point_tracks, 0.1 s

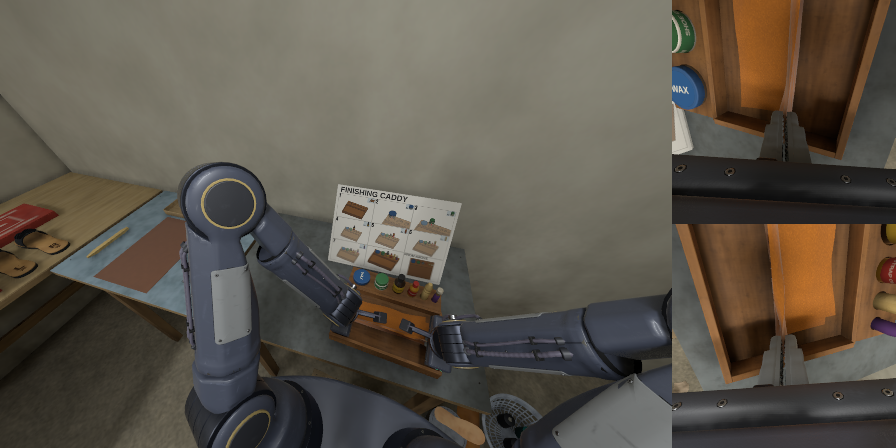R 257 324 613, 12 46 88, 30 -86 41, 2. L 37 270 668, 12 46 88, -32 86 -40, 2. Base. Camera 723, 0 -72 -69
0: (441.9, 341.6, 0.508)
1: (428.1, 345.7, 0.609)
2: (429.2, 336.9, 0.618)
10: (344.4, 309.0, 0.562)
11: (346.4, 317.6, 0.663)
12: (348.6, 309.9, 0.672)
base: (0.000, 0.000, 0.000)

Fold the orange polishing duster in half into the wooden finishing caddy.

0: (439.0, 355.2, 0.505)
1: (426.2, 353.0, 0.611)
2: (427.4, 345.0, 0.618)
10: (341.7, 321.2, 0.560)
11: (344.8, 324.4, 0.666)
12: (346.7, 317.4, 0.672)
